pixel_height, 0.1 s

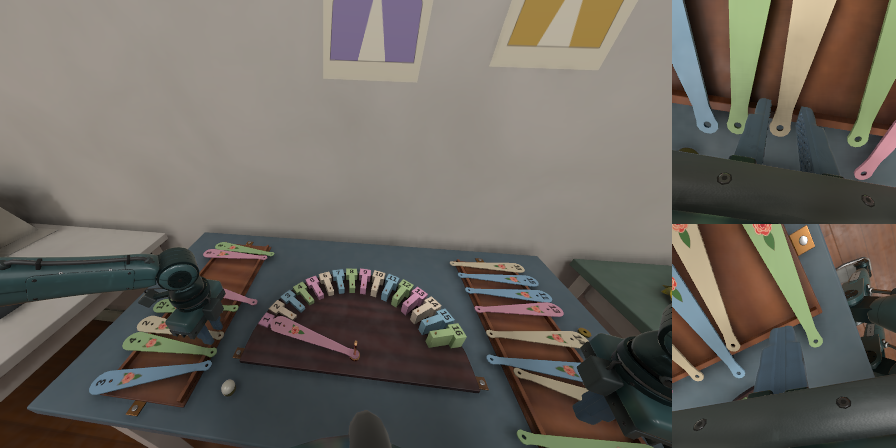R 383 430 123, 1 100 0, -36 0 -93, 0. L -290 504 294, 0 100 0, 16 0 99, 25. Base. Camera 533, 0 56 83, 100 0 0

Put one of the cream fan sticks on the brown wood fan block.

L212331028500500500475 B500500500
